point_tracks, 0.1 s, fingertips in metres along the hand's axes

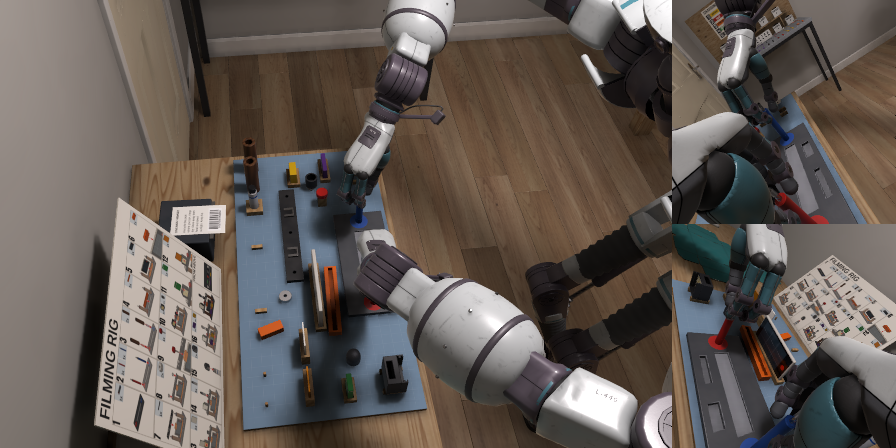R 56 -65 1376, -8 65 76, -62 56 -55, 17, tips 21 39 153, 34 77 154, 9 77 155. L 78 103 1244, -2 54 84, 16 83 -53, 17, tips 22 -40 153, 34 -76 155, 9 -77 154. Base. Camera 1167, 1 -61 -79
0: (367.9, 151.0, 1.285)
1: (366.5, 187.7, 1.386)
2: (356.0, 197.1, 1.366)
3 thumb: (0.021, 0.039, 0.153)
4 index: (0.034, 0.077, 0.154)
5 middle: (0.009, 0.077, 0.155)
10: (380.5, 244.7, 1.143)
11: (377.3, 285.1, 1.234)
12: (373.6, 268.4, 1.253)
13 thumb: (0.022, -0.040, 0.153)
14 index: (0.034, -0.076, 0.155)
15 middle: (0.009, -0.077, 0.154)
base: (0.000, 0.000, 0.000)

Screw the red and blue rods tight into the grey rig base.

0: (365.7, 150.1, 1.288)
1: (364.1, 187.0, 1.389)
2: (357.0, 198.0, 1.366)
4 index: (0.034, 0.076, 0.154)
10: (383.0, 245.5, 1.143)
11: (380.1, 285.1, 1.235)
12: (372.3, 269.2, 1.253)
